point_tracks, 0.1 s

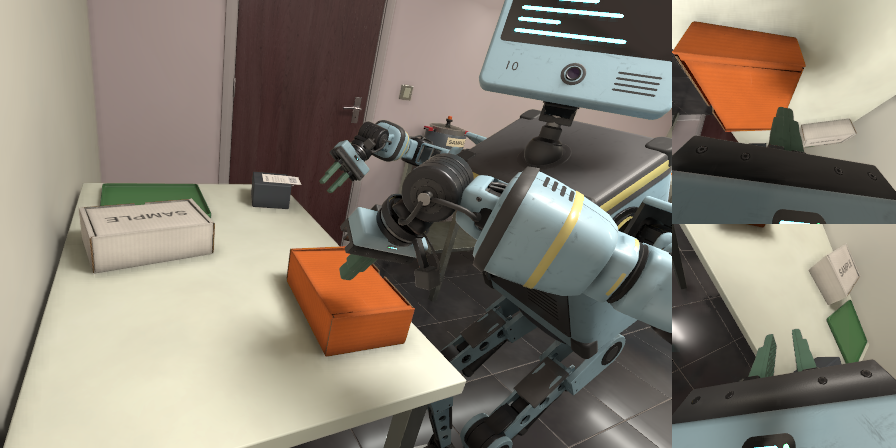R -22 -110 1072, -63 71 -32, -61 -70 -37, 24. L 20 73 606, -50 57 65, -85 -19 -48, 0. Base. Camera 1253, 16 -91 -38
0: (353.8, 154.9, 1.110)
1: (332.0, 189.1, 1.080)
2: (322.3, 177.3, 1.064)
10: (393.7, 226.7, 0.528)
11: (342.3, 269.0, 0.601)
12: (353.0, 270.7, 0.611)
base: (0.000, 0.000, 0.000)

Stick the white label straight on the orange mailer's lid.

0: (352.2, 153.3, 1.153)
1: (327.5, 184.1, 1.127)
2: (319.3, 171.9, 1.109)
10: (393.3, 227.1, 0.527)
11: (341.8, 269.2, 0.601)
12: (352.5, 270.9, 0.610)
